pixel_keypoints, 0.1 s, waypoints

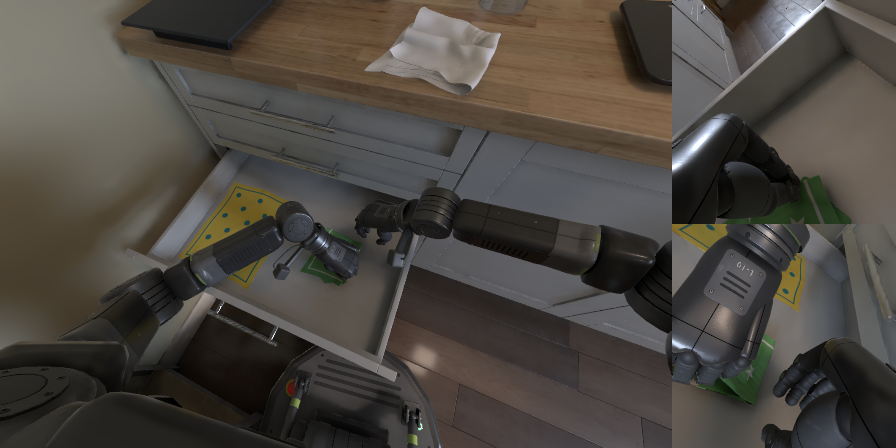R 92 32 636, 7 46 89, -82 -48 31, 26, tips 15 26 124, 21 67 125, 4 67 125, -12 68 121, -28 70 109. L 16 133 657, 7 47 88, -91 -34 25, 0, tips 15 -42 125, 20 -50 125, 3 -49 127, -13 -47 122, -27 -49 110. Base. Head 14 46. Camera 1154, -7 -46 -88

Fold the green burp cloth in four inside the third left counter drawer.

R539483501545525500526510503t500500500i500500499m500500500r499499501l500500500 L503550500503571500510576500t502480492i499512496m501508496r500500500l499499500 B500500500 E498501
